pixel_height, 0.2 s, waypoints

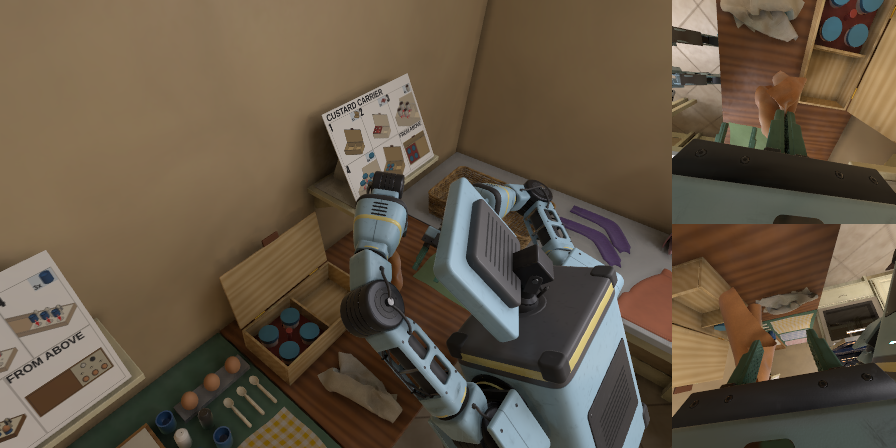R 261 891 833, -50 67 -55, 74 0 -67, 61. L 121 784 811, 0 100 1, -72 -1 69, 2. Base. Camera 1141, 0 65 76, 100 0 0

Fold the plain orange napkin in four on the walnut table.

R425271250500498500497 L380250357500500500502 B500500500
